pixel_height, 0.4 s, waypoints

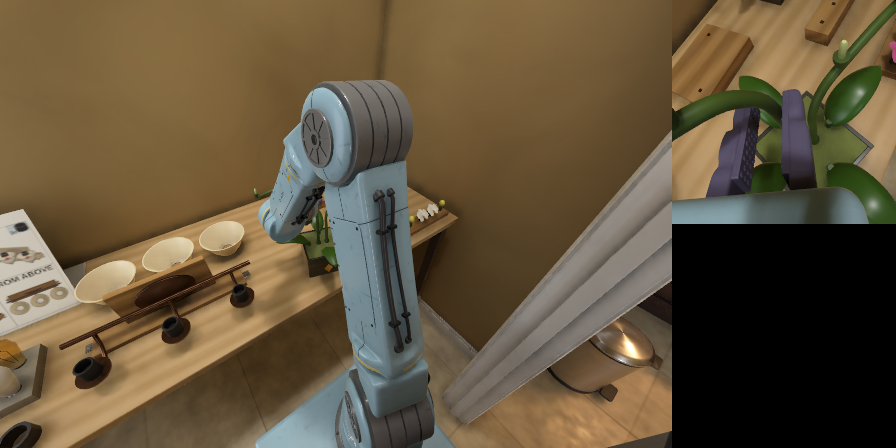R -54 439 595, 34 39 86, 94 -3 -35, 18. Camera 695, 0 66 75, 100 0 0

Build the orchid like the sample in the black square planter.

R315201262500500500500
